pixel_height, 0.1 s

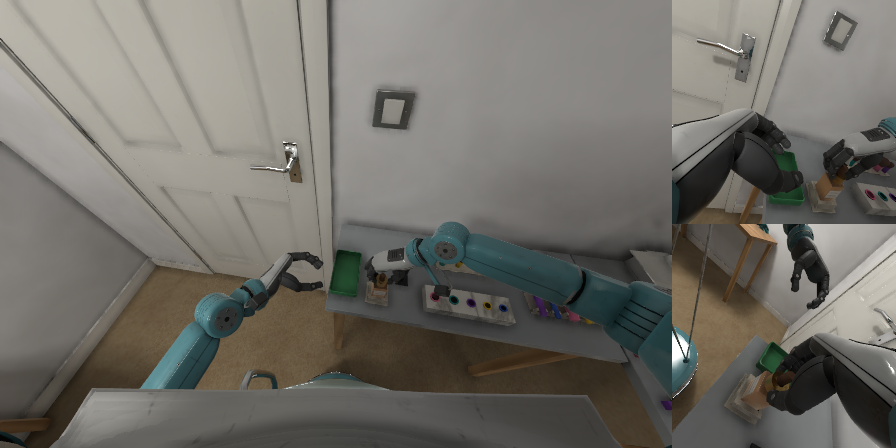R 126 572 266, 1 100 0, -97 1 25, 23, tips 15 27 124, 21 67 125, 3 64 125. L -46 505 248, 88 47 7, 8 0 -100, 38, tips 15 -21 124, 21 -73 125, 4 -74 125. Base. Camera 677, 0 78 63, 100 0 0

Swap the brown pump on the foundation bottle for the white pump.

R381278105499449500485t500511497i500493498m500497499 L316273172500500500501t500500500i500500500m500500500 B500500500
